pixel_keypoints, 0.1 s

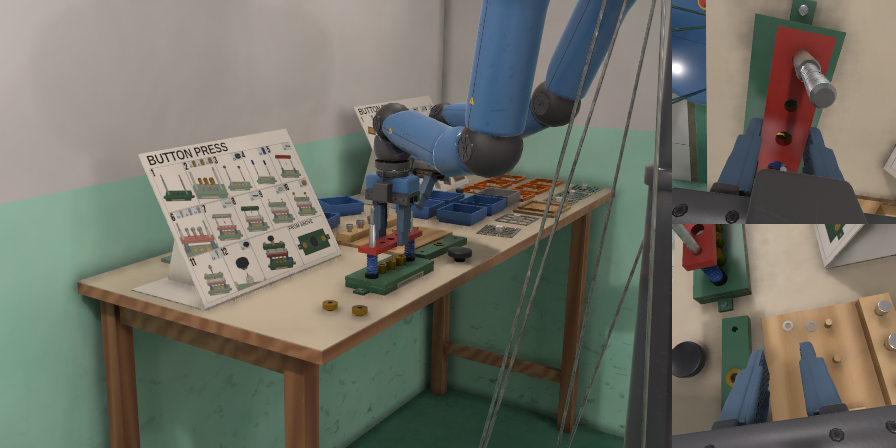R 170 -50 1826, -37 87 -32, -82 -14 56, 30. L 109 25 1595, 0 97 25, -82 -14 56, 40. Base. Camera 502, 0 -97 -25

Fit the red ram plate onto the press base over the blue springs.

R592398500 L555428500543515498565521502 B500500500
